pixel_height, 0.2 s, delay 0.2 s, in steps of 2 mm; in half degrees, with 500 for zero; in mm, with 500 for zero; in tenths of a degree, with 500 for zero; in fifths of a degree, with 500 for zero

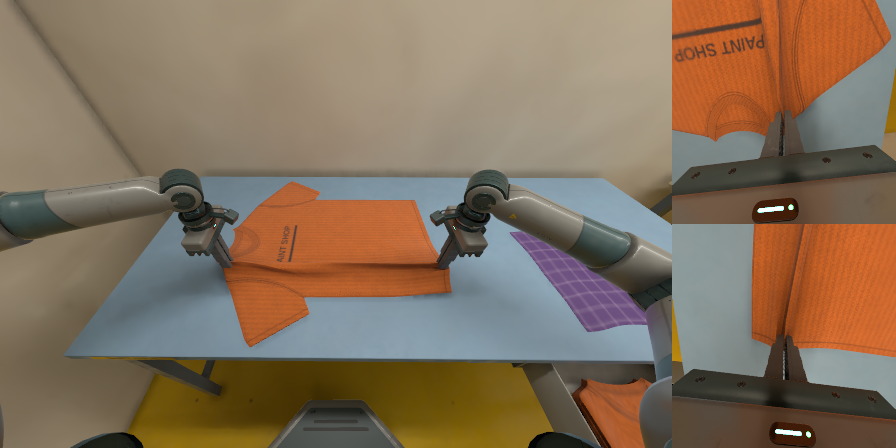R 308 536 376, 0 100 2, -1 -2 100, 4. L -314 536 379, 1 100 2, 1 2 -100, 4. Base. Head 0 45. Camera 1415, 0 71 71, 100 0 0

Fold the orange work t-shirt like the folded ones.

R454245481507500500498 L214245482506500500496 B500500500
